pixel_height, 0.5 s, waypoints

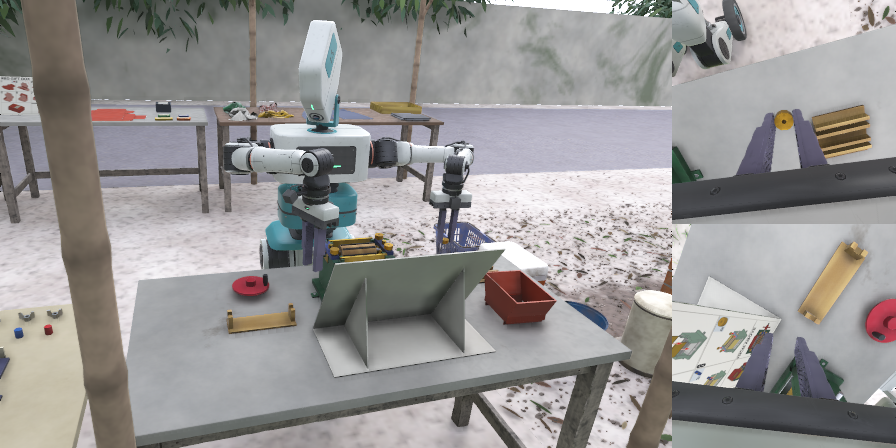R -29 551 1093, 0 100 0, -64 0 77, 32. L 408 647 1517, 1 100 0, 98 -1 18, 25. Base. Camera 748, 2 37 93, 100 -5 0

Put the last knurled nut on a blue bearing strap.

R312262197500500500499 L403224175500431501475 B500500500
